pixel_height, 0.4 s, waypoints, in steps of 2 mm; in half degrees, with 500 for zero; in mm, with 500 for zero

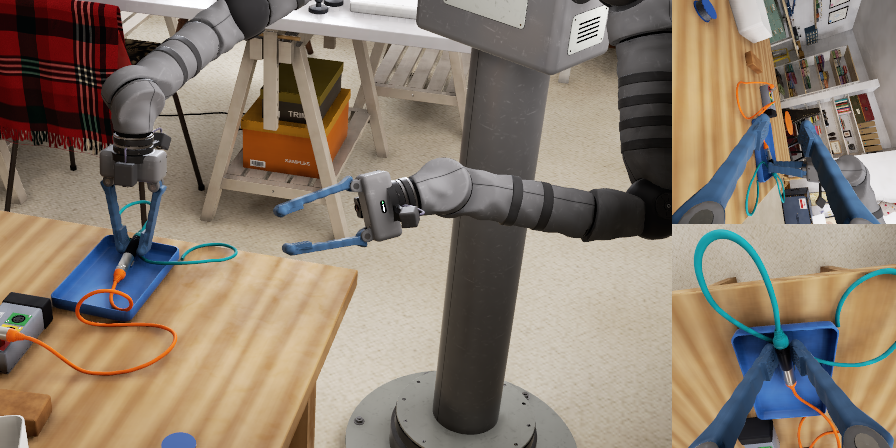R -302 908 1448, -3 98 -18, 98 0 -19, 18. L -40 773 1290, -94 13 -32, -25 -89 38, 40. Camera 1689, 2 51 86, 100 -4 0

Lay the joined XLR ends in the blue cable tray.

R133244390500500500515 L288228458500500500500
